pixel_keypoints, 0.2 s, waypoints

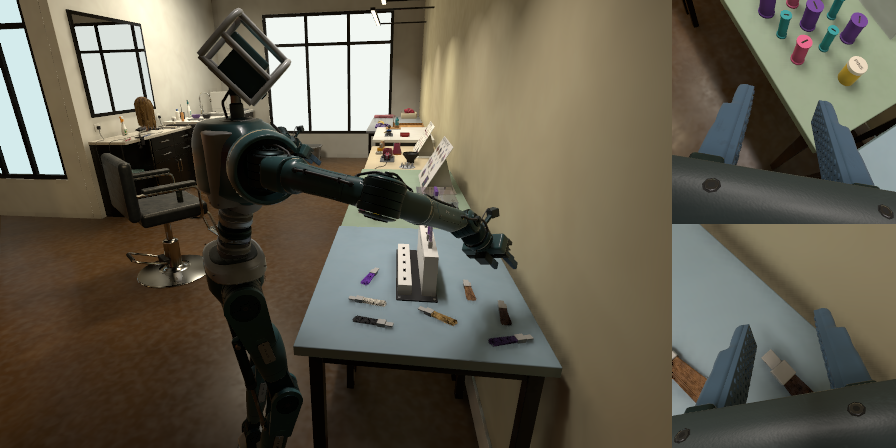R 459 110 1060, 69 53 49, 62 -9 -78, 44. L -95 -274 1703, 59 37 72, 68 25 -69, 44. Base. Camera 619, -2 -93 -36

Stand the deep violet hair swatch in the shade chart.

R648547475659582475680590469 L460385500 B500500500
